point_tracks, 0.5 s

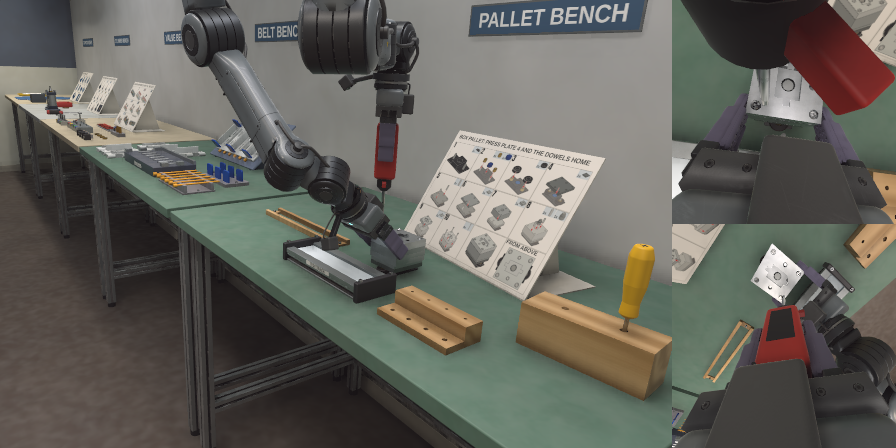R 99 -140 1029, -4 96 29, -11 28 -95, 46. L 101 42 1063, 54 58 61, 59 26 -77, 80. Base. Camera 408, 4 -96 -29
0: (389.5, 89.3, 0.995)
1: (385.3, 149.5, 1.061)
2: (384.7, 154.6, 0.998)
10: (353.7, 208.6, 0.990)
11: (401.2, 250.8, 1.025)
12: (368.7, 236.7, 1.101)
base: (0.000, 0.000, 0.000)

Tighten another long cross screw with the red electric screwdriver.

0: (386.6, 88.5, 1.001)
1: (382.6, 148.7, 1.063)
2: (381.5, 152.9, 1.009)
10: (353.7, 208.6, 0.990)
11: (399.5, 250.0, 1.029)
12: (370.3, 237.4, 1.098)
